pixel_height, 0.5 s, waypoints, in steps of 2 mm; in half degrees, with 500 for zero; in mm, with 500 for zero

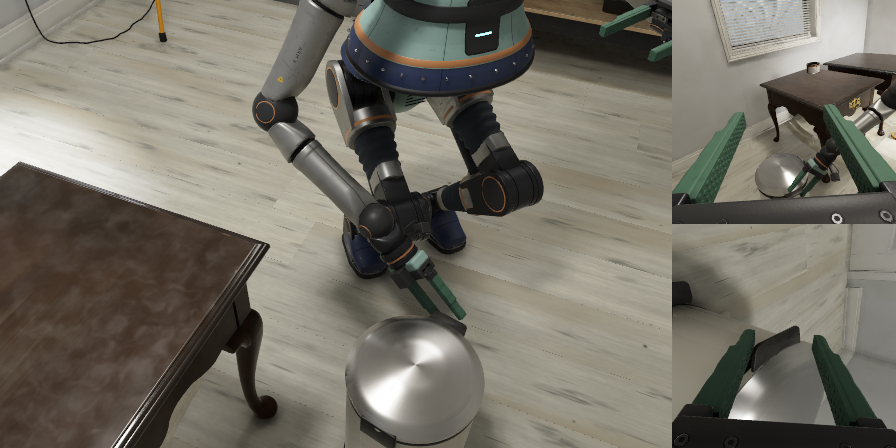R 215 946 681, 62 64 -46, 46 -76 -46, 59. L 446 454 828, -86 7 -51, -51 3 86, 80. Camera 1327, 0 72 70, 100 0 0

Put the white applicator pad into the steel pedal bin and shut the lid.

R447315185497496503499
